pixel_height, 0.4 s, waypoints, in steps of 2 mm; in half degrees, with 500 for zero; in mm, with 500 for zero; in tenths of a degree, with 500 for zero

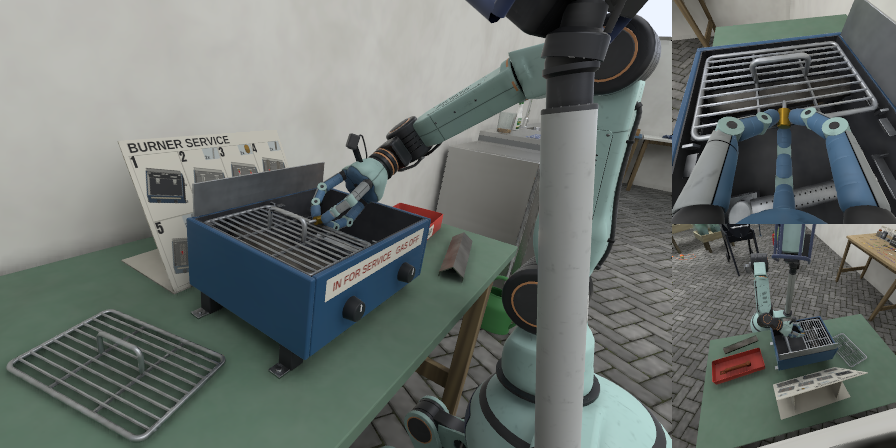R 3 239 646, -64 53 -56, -37 43 82, 15, tips 0 -15 147, 13 8 147, -14 8 147. Base. Camera 1173, 3 36 93, 100 -10 0

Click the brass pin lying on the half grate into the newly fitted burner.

R324216467500500500485t500518489i477486484m524486483
